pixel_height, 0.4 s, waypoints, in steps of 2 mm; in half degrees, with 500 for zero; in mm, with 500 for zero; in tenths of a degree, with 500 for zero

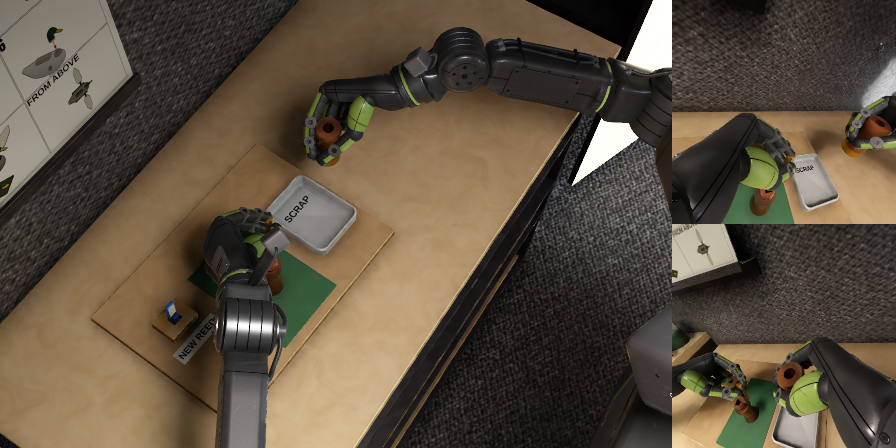R 4 1067 730, -46 62 -64, -81 0 58, 0, tips 15 38 123, 24 52 124, 6 52 124, -10 45 57, -22 42 51. L -63 1111 641, 47 60 64, 81 0 -59, 1, tips 16 -37 124, 23 -54 125, 5 -52 126, -10 -42 57, -22 -41 52. Base. Camera 2006, 2 86 50, 100 -3 0

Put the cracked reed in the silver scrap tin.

R318151469500500500501t496508497i500498499m500497499r500499500l500500501 L291200438474499519499t501485494i499506498m500508496r500499499l500500500 B500500500
